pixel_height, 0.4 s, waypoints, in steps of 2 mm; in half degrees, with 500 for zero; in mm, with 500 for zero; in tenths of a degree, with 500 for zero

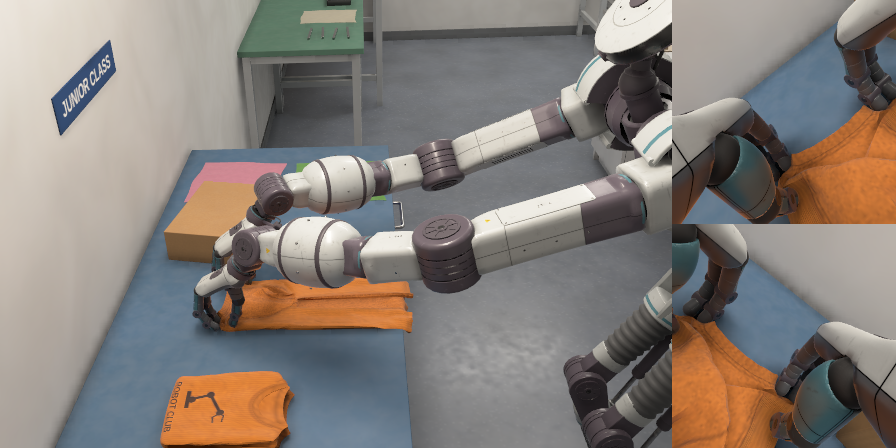R -290 1070 1553, 3 100 0, -99 3 -10, 21, tips 21 37 153, 30 78 155, 6 78 155. L -307 1070 1388, 4 100 -1, 99 -4 -15, 20, tips 21 -37 153, 30 -80 154, 6 -76 155. Base. Camera 1892, -2 51 86, 100 4 0

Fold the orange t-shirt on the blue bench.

R240280408500500500487t501506501i500491500m500491500 L225320409500500500487t500494500i500508500m500508500 B500500500
